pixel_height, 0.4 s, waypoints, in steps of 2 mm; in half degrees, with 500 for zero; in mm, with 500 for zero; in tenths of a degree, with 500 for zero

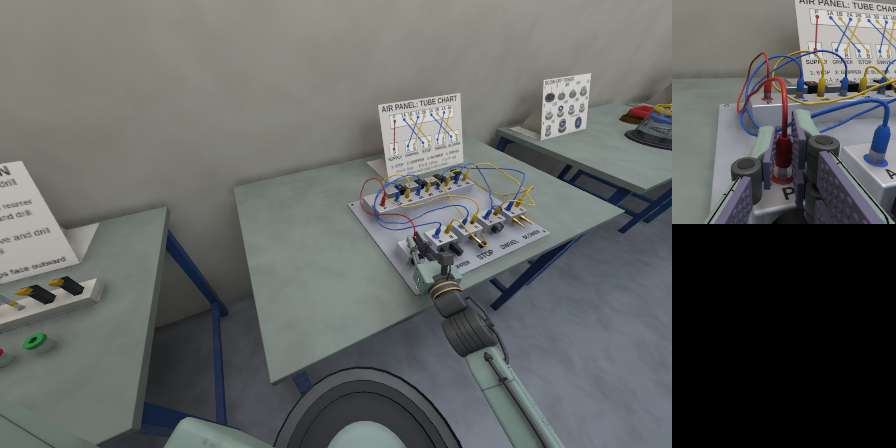R 214 454 404, -13 7 99, 99 -4 14, 11. Base. Camera 1354, 0 69 72, 100 0 0

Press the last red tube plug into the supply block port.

R414239452498500501490 B500500500
